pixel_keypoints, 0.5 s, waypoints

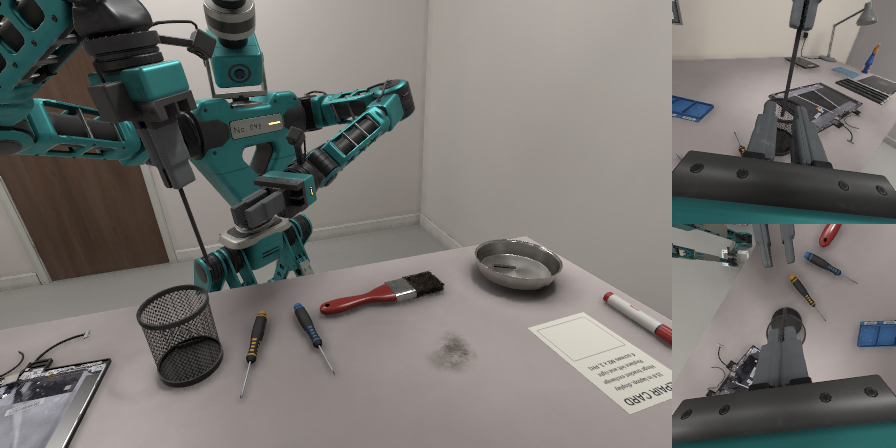R -194 -60 416, 14 84 52, 87 15 -47, 5. L -137 -14 521, -50 46 -73, -86 -15 49, 20. Camera 369, -7 -91 -41

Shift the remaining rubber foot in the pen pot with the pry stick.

R262360452296517429311517446 L457441500
